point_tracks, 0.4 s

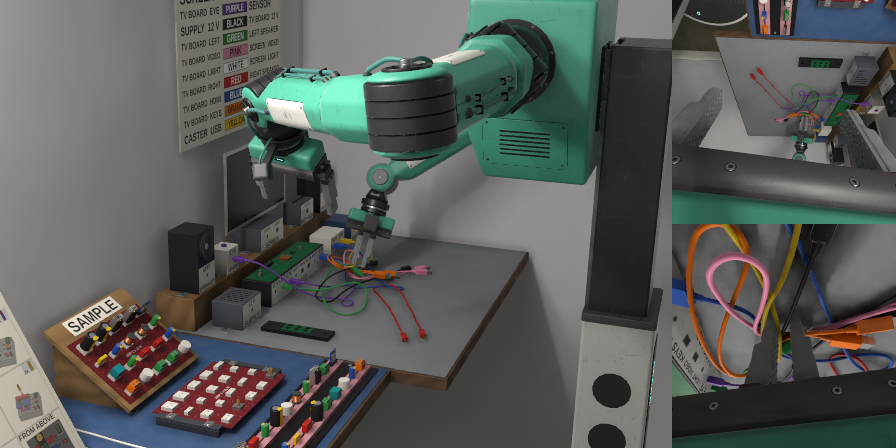R 56 91 2356, -28 96 -5, 96 28 2, 13. L -60 -42 1576, 15 69 71, -88 -23 41, 110. Base. Camera 803, 1 -96 -29
0: (371.8, 213.1, 2.361)
1: (351.6, 258.8, 2.355)
2: (364.6, 262.5, 2.356)
10: (283.8, 141.5, 1.491)
11: (263.5, 188.3, 1.603)
12: (333.2, 205.7, 1.550)
base: (0.000, 0.000, 0.000)

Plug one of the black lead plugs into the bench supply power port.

0: (371.5, 213.5, 2.360)
1: (351.4, 259.3, 2.354)
2: (364.4, 263.0, 2.355)
10: (283.7, 141.6, 1.491)
11: (263.4, 188.2, 1.603)
12: (333.2, 205.7, 1.550)
